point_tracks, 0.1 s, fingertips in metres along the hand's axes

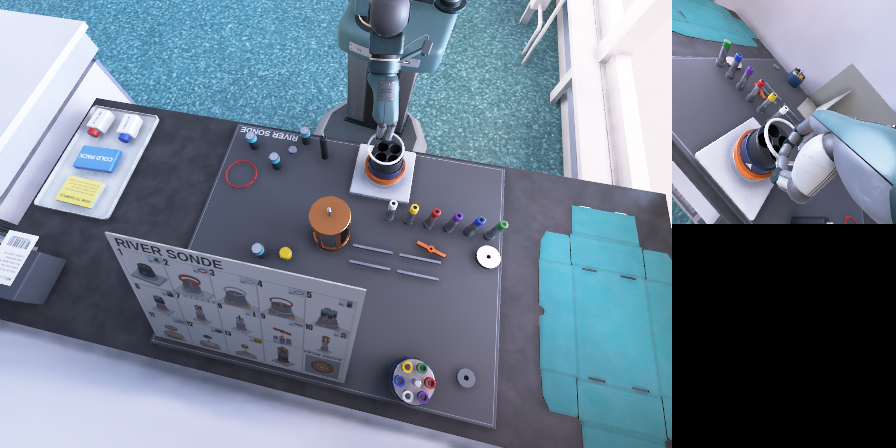R 109 -207 729, 2 36 93, -6 93 -36, 0, tips 18 38 106, 20 52 108, 6 45 64. Base. Camera 732, -2 -36 -93
0: (389.6, 95.5, 0.617)
1: (382.1, 130.3, 0.732)
2: (382.1, 137.4, 0.725)
3 thumb: (0.018, 0.038, 0.106)
4 index: (0.020, 0.052, 0.108)
5 middle: (0.006, 0.045, 0.064)
base: (0.000, 0.000, 0.000)

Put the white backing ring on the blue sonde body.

0: (394.2, 96.9, 0.623)
1: (386.6, 131.0, 0.738)
2: (386.7, 138.1, 0.731)
3 thumb: (0.019, 0.041, 0.105)
4 index: (0.020, 0.048, 0.106)
